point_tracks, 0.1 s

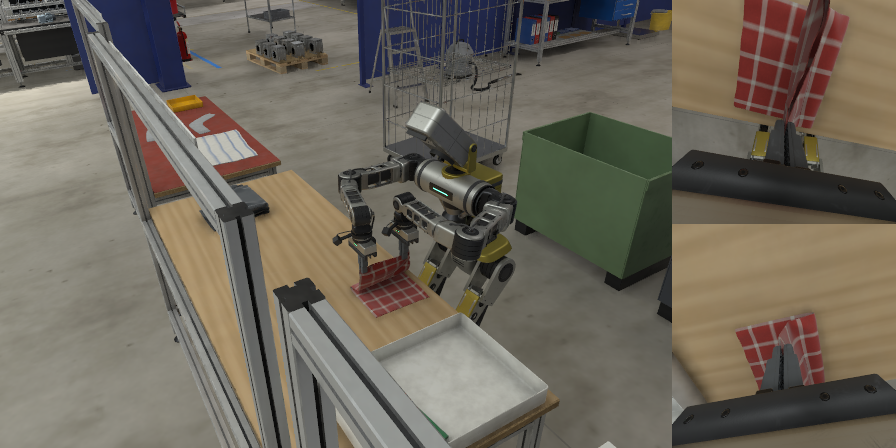R 93 152 1789, 6 86 51, -46 -43 78, 3. L 236 108 1844, 5 86 51, -47 -43 77, 3. Base. Camera 1977, -6 -86 -51
0: (360.9, 238.0, 1.727)
1: (364.0, 269.4, 1.780)
2: (360.6, 266.1, 1.797)
10: (403.0, 224.5, 1.783)
11: (400.7, 252.3, 1.853)
12: (404.4, 255.5, 1.835)
base: (0.000, 0.000, 0.000)

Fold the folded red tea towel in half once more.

0: (363.8, 244.7, 1.723)
1: (366.7, 276.1, 1.775)
2: (363.2, 272.6, 1.793)
10: (405.7, 231.0, 1.778)
11: (403.4, 258.7, 1.848)
12: (407.1, 261.8, 1.831)
